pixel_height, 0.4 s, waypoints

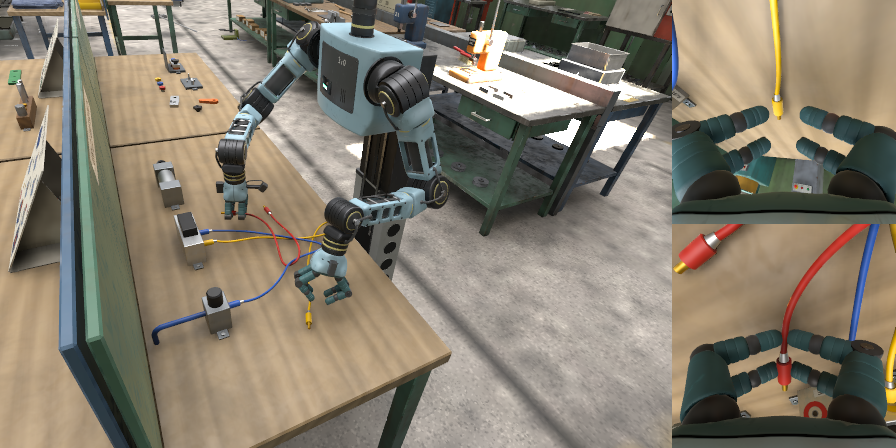R -239 723 962, -1 100 0, 8 0 -100, 2, tips 19 -8 110, 19 10 110, -19 12 108, -19 -12 108. L 14 710 635, -21 92 -35, 97 24 5, 26, tips 19 21 109, 19 -21 109, -19 -21 109, -19 21 109. Base. Camera 757, 5 60 80, 100 -8 0

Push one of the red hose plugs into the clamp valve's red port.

R223219033500457500498t500511492i500484488m500486490r500513490 L316300047500500500501t500500500i500500500m500499500r500500500 B500500500
